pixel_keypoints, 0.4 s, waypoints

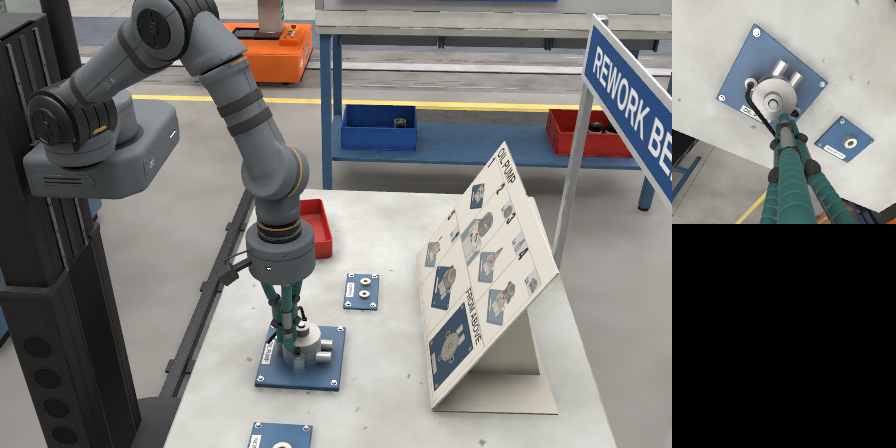R -78 181 1090, 2 85 52, 96 14 -26, 2. Camera 794, -1 -85 -52

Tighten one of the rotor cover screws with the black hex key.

R425531564425618560435621561
